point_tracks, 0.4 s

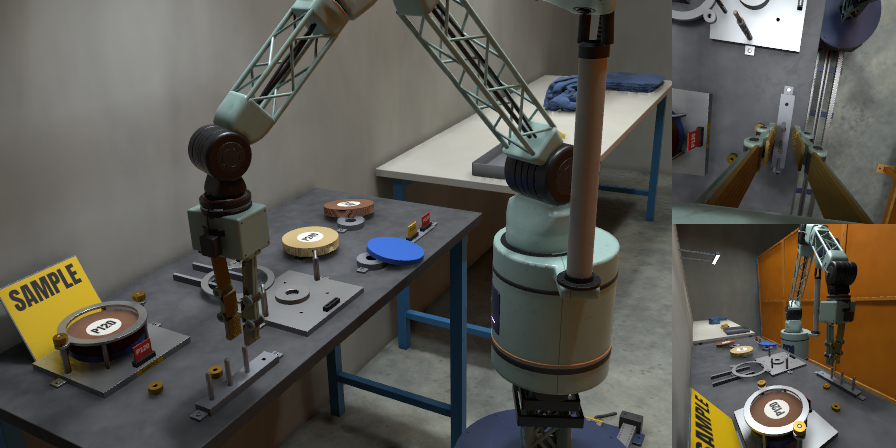R -175 193 1344, 6 93 37, 84 15 -52, 32. Base. Camera 1619, -6 -93 -36
0: (233.5, 268.5, 1.299)
1: (230.3, 323.8, 1.357)
2: (251.8, 330.1, 1.330)
base: (0.000, 0.000, 0.000)

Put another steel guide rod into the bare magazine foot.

0: (234.6, 277.3, 1.306)
1: (231.3, 332.1, 1.364)
2: (252.7, 338.5, 1.337)
